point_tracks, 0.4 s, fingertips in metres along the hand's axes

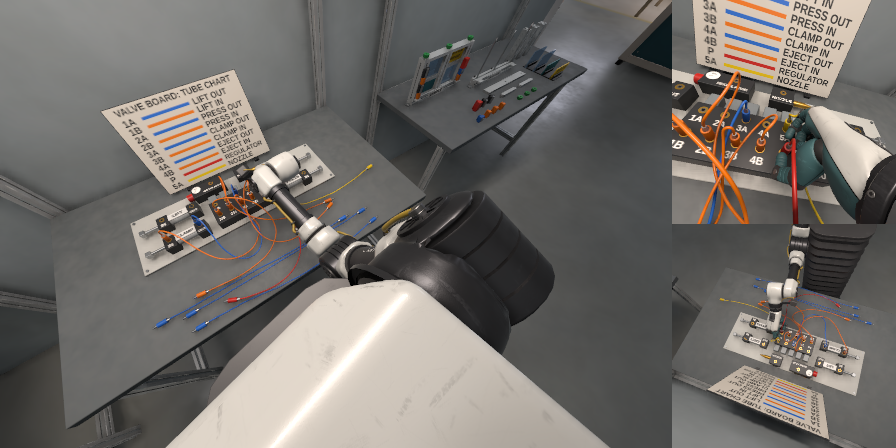R -269 -118 800, -34 60 72, -42 -79 45, 12, tips 17 29 107, 17 69 108, 6 44 74, -10 40 65, -21 39 59. Base. Head -45 60. Camera 695, 0 -50 -87
0: (263.4, 163.4, 0.713)
1: (260.8, 193.2, 0.793)
2: (258.5, 186.7, 0.807)
3 thumb: (0.017, 0.029, 0.107)
4 index: (0.017, 0.069, 0.108)
5 middle: (0.006, 0.044, 0.074)
6 ring: (-0.010, 0.040, 0.065)
7 little: (-0.021, 0.039, 0.059)
base: (0.000, 0.000, 0.000)
head: (-0.784, 1.047)

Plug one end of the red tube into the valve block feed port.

0: (258.0, 159.8, 0.694)
1: (260.4, 190.1, 0.781)
2: (258.1, 183.9, 0.795)
3 thumb: (0.018, 0.029, 0.107)
4 index: (0.017, 0.067, 0.108)
5 middle: (0.006, 0.044, 0.075)
6 ring: (-0.010, 0.040, 0.066)
7 little: (-0.021, 0.039, 0.060)
